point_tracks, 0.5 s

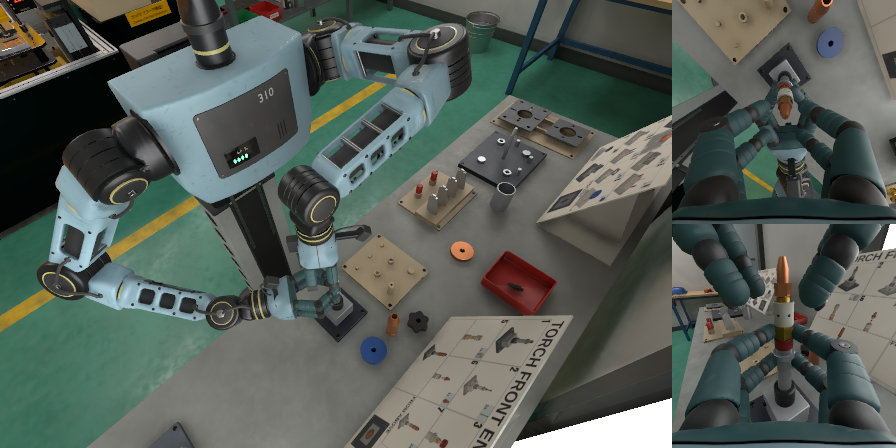R -6 132 710, 97 -21 8, 21 77 -60, 10, tips 19 -13 131, 19 13 130, -19 14 131, -19 -13 131. L -26 93 658, 6 60 80, 11 79 -60, 28, tips 19 22 131, 19 -22 131, -19 -22 131, -19 22 131. Base. Camera 782, -6 -60 -79
0: (274.7, 299.6, 0.701)
1: (330.4, 280.3, 0.719)
2: (333.4, 293.0, 0.701)
3: (0.019, -0.013, 0.131)
4: (0.019, 0.013, 0.130)
5: (-0.019, 0.014, 0.131)
6: (-0.019, -0.013, 0.131)
10: (315.1, 235.5, 0.563)
11: (322.6, 282.4, 0.644)
12: (320.4, 260.6, 0.673)
13: (0.019, 0.022, 0.131)
14: (0.019, -0.022, 0.131)
15: (-0.019, -0.022, 0.131)
16: (-0.019, 0.022, 0.131)
base: (0.000, 0.000, 0.000)

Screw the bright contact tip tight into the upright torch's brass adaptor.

0: (273.7, 299.5, 0.700)
1: (330.0, 282.4, 0.716)
2: (332.0, 290.9, 0.704)
3: (0.019, 0.011, 0.118)
4: (0.018, -0.025, 0.103)
5: (-0.020, -0.027, 0.101)
6: (-0.019, 0.029, 0.095)
10: (324.7, 243.2, 0.552)
11: (342.4, 279.0, 0.645)
12: (317.3, 277.9, 0.650)
13: (0.018, 0.023, 0.131)
16: (-0.019, 0.021, 0.131)
